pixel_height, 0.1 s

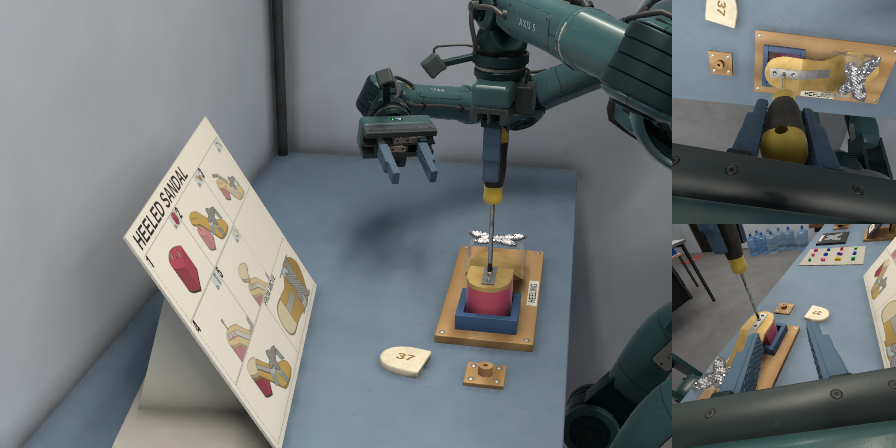R 103 512 1398, 20 28 -94, -97 -5 -22, 46. L 198 452 1252, -1 100 -1, 35 1 94, 33. Base. Camera 683, -1 39 92, 100 2 0

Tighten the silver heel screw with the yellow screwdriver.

R412172170 L493167228500513500467 B500500500
